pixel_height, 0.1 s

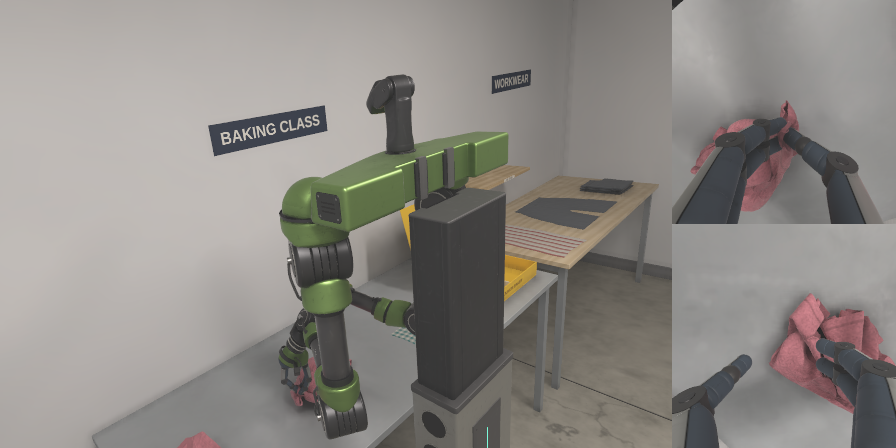R -129 913 1439, 0 100 0, 38 0 -92, 70, tips 0 -44 145, 12 43 146, -12 43 147. L -213 917 1154, 0 100 0, -99 0 -13, 0, tips 0 7 145, 12 -6 147, -12 -5 147. Base. Camera 1040, -3 32 95, 99 10 0

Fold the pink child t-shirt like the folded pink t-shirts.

R336328143500500499501t500500500m500500500 L297387122t500489495i500509496m500510495 B500500500
